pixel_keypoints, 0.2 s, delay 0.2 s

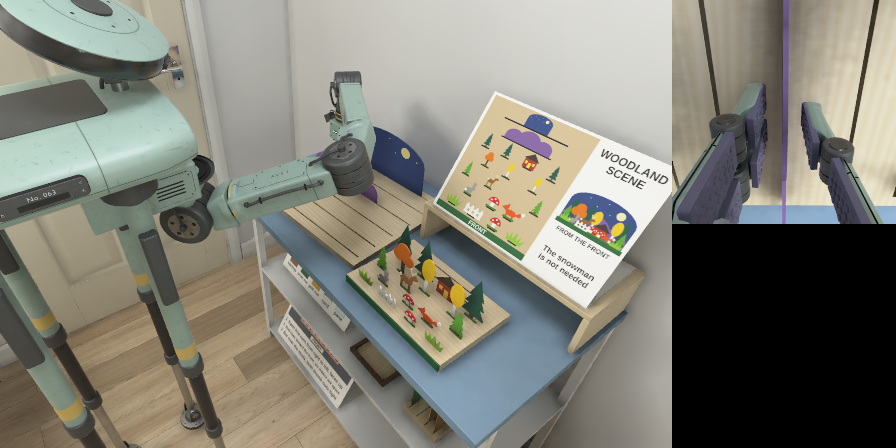R 28 -180 1381, -1 77 63, -75 41 -51, 24. Base. Camera 824, 1 -77 -63

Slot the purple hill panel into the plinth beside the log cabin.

R509359504514408503503416504 B500500500
